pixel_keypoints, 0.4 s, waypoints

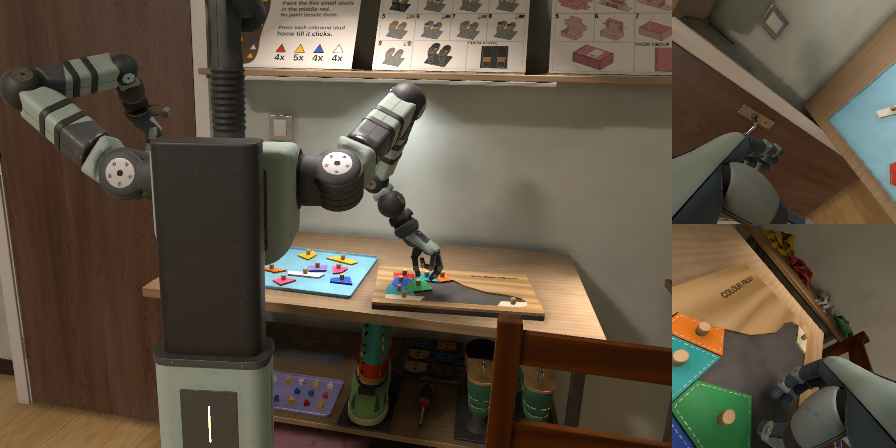R 229 128 1521, -3 96 27, 92 13 -36, 22, tips 12 21 104, 20 56 106, 6 56 105, -9 34 55. L -484 -182 1579, -2 97 26, -6 26 -96, 81, tips 13 10 103, 18 -89 104, 3 -89 105, -11 -90 102. Base. Camera 1364, 2 -96 -26

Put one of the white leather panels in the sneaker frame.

R557500522546566514565565529t500500500i500501500m500500500r500500500 L316329500 B500500500
